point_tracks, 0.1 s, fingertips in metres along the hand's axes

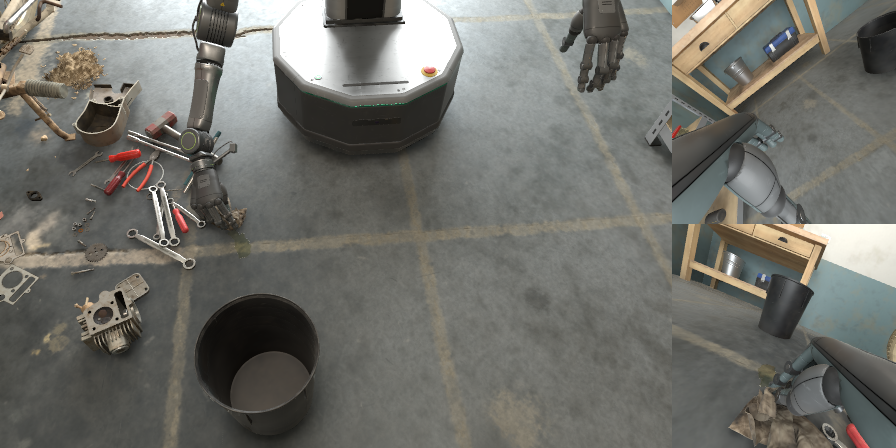R -304 0 1445, 30 81 50, 6 51 -86, 0, tips 23 51 149, 34 62 150, 6 52 146, -13 52 66, -26 50 60. L 537 -356 1142, 0 57 82, -8 -82 57, 114, tips 18 13 147, 25 -124 148, 5 -125 149, -15 -125 145, -33 -123 122. Camera 1208, 0 -57 -82
0: (210.1, 187.4, 1.384)
1: (228.3, 221.4, 1.453)
2: (227.5, 225.0, 1.436)
3 thumb: (0.023, 0.051, 0.149)
4 index: (0.034, 0.062, 0.150)
5 middle: (0.006, 0.052, 0.146)
6 ring: (-0.013, 0.052, 0.066)
7 little: (-0.026, 0.050, 0.060)
10: (596.6, 16.2, 1.043)
11: (563.9, 45.9, 1.180)
12: (584.7, 84.3, 1.104)
13 thumb: (0.018, 0.013, 0.147)
14 index: (0.025, -0.124, 0.148)
15 middle: (0.005, -0.125, 0.149)
16 ring: (-0.015, -0.125, 0.145)
17 little: (-0.033, -0.123, 0.122)

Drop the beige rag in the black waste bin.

0: (210.4, 188.1, 1.387)
1: (228.4, 221.9, 1.456)
2: (227.6, 225.6, 1.439)
3 thumb: (0.023, 0.088, 0.129)
4 index: (0.022, 0.040, 0.140)
5 middle: (0.005, 0.041, 0.139)
7 little: (-0.026, 0.049, 0.061)
10: (596.6, 16.2, 1.043)
11: (563.9, 45.9, 1.180)
12: (584.8, 84.3, 1.104)
